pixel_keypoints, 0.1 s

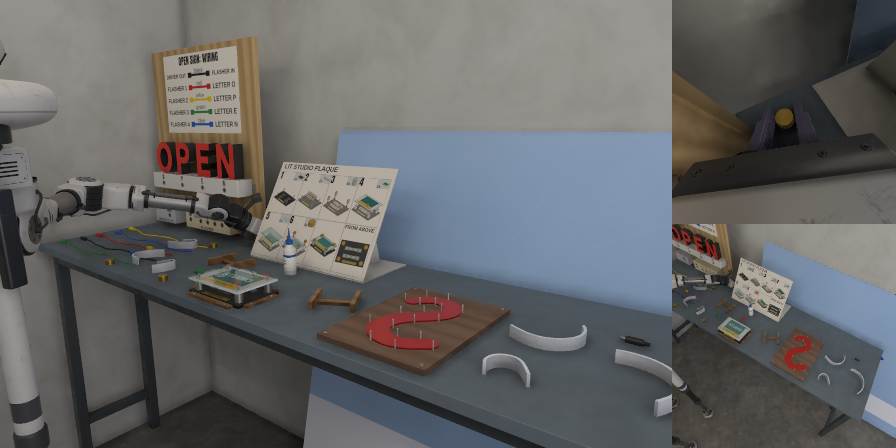R -195 45 1693, 70 42 58, 58 15 -80, 28. Base. Camera 406, -2 -98 -21

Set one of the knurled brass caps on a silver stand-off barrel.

R410496500438518494441520507 B500500500
